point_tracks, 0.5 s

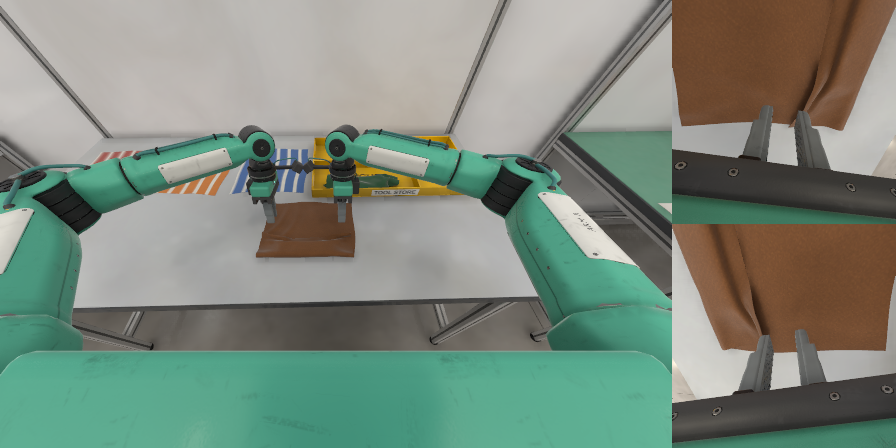R 16 -26 659, 0 80 60, -2 -60 80, 23. L -187 -24 656, 0 80 60, 2 60 -80, 23. Base. Head 0 52. Camera 1357, 0 -61 -79
0: (341.4, 176.2, 0.587)
1: (340.9, 218.3, 0.642)
2: (340.3, 210.0, 0.676)
10: (262.8, 176.9, 0.584)
11: (269.4, 219.1, 0.638)
12: (272.4, 210.7, 0.673)
base: (0.000, 0.000, 0.000)
head: (0.000, 0.906)

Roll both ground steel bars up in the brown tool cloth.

0: (340.8, 168.0, 0.610)
1: (340.1, 204.4, 0.690)
2: (339.7, 194.7, 0.717)
10: (265.7, 168.5, 0.607)
11: (274.2, 204.9, 0.687)
12: (276.2, 195.1, 0.714)
head: (0.001, 0.906)
